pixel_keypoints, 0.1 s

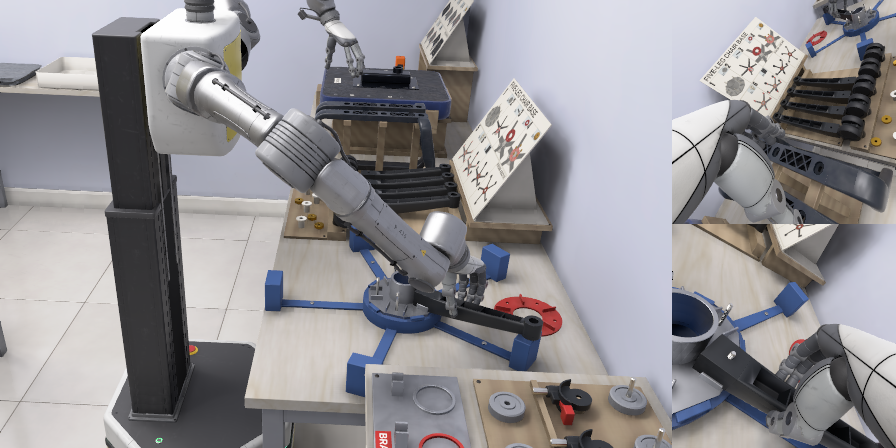R 255 168 1372, 4 91 41, 61 -35 71, 33, tips 14 25 133, 25 74 135, 7 74 136, -11 74 132. L 14 -490 2100, -4 89 46, -75 -33 57, 104, tips 9 10 133, 25 -112 135, 6 -113 135, -11 -113 131. Base. Camera 1620, 4 -89 -46

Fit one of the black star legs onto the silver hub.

R624525492615613489629594494t499496500i500505500m500505500r500505500 L505211500t500500500i500500500m500500500
